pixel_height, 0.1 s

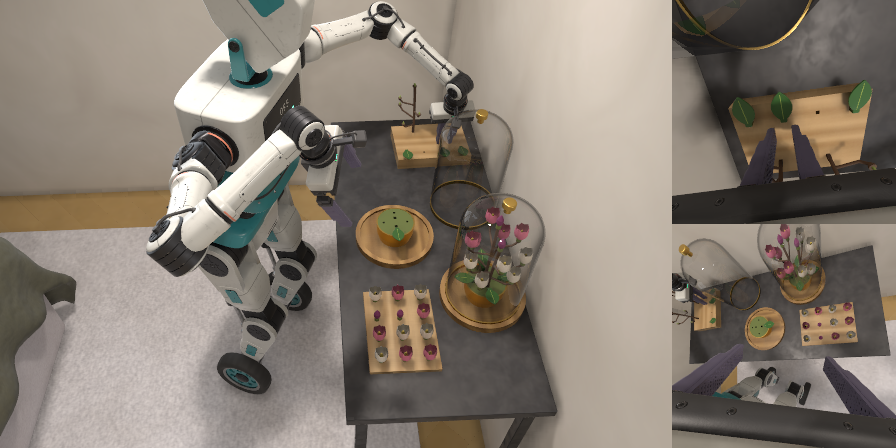R 17 890 868, 33 90 28, -16 34 -93, 128. L 333 1253 1457, -2 97 25, -100 0 -9, 25. Base. Camera 1336, -1 75 66, 100 1 0

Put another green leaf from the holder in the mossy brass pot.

R349191446 L442141070500501501497 B500500500
